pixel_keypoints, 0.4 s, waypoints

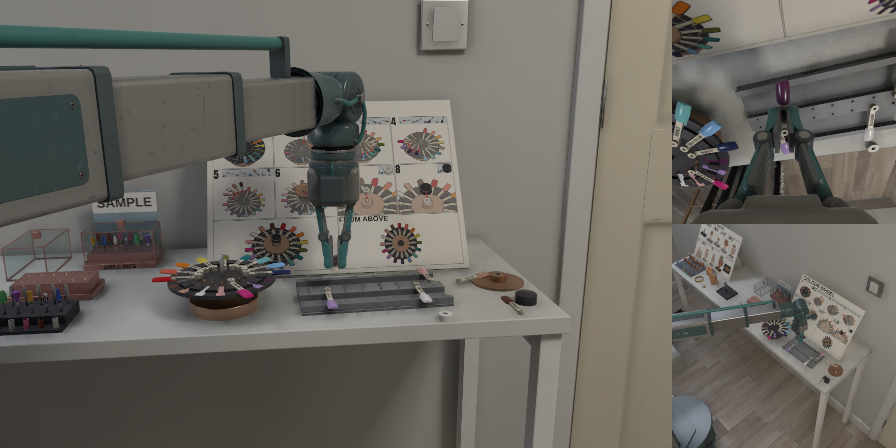R -1 48 883, 2 96 26, 100 0 -5, 6. Base. Camera 323, -1 -97 -25

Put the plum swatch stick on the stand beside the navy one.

R455398454459521469468526451
